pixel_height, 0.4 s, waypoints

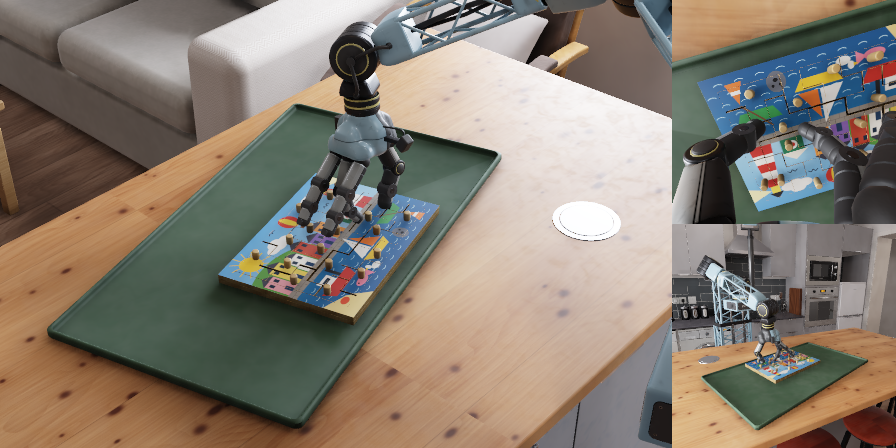R 29 1105 1598, 5 99 -15, -72 -7 -69, 44, tips 0 -38 176, 30 124 158, 0 30 178, -30 124 157. Base. Camera 1160, -1 58 81, 100 3 0

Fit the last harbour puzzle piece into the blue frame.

R379182114500499501522t500492500i500501499m500513500r500500500 B500500500
